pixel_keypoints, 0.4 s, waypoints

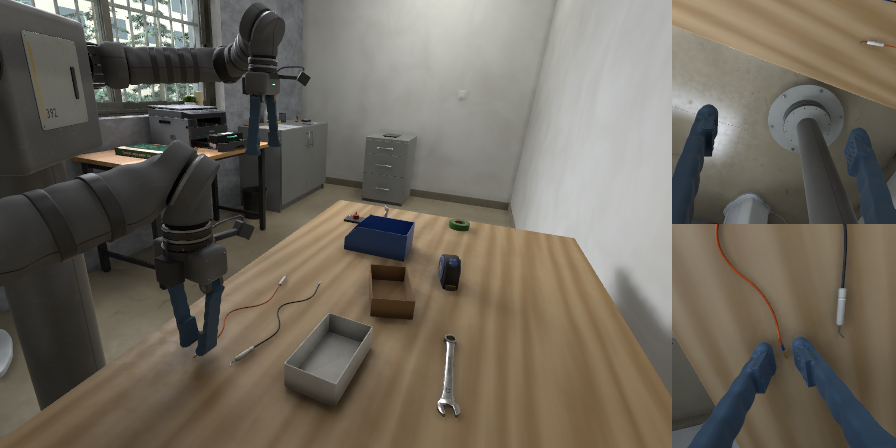R -210 176 557, -6 93 35, 87 22 -44, 18. L -171 -186 873, -5 94 35, -19 33 -92, 124. Camera 398, 5 -94 -35

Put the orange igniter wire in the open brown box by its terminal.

R357581510358681499368686518
